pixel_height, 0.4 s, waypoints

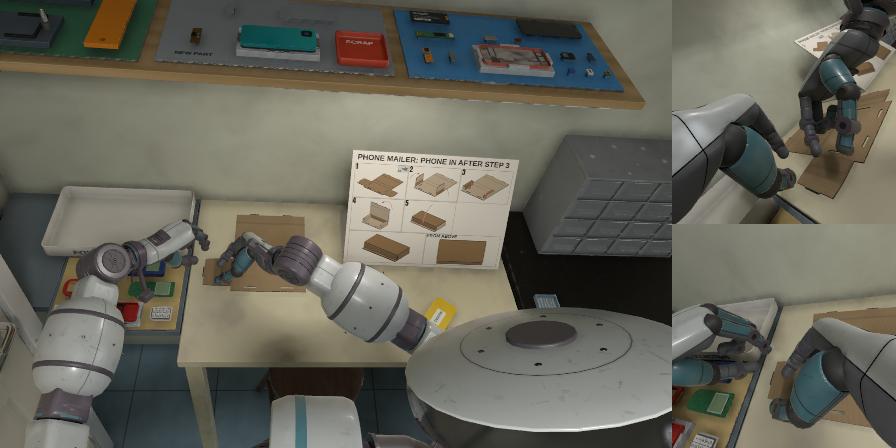R -154 1067 751, -70 70 -17, -5 19 98, 20, tips 21 30 153, 22 86 155, 9 54 93. L -217 1054 788, 33 86 38, -52 50 -69, 8, tips 21 -38 153, 24 -78 155, 9 -54 93. Base. Camera 1122, 8 75 65, 99 -11 0

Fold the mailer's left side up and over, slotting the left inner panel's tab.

R219270047500500500500t500500500i500500500m500500500 L196253058510507497499t500500500i499500500m500500500 B500500500
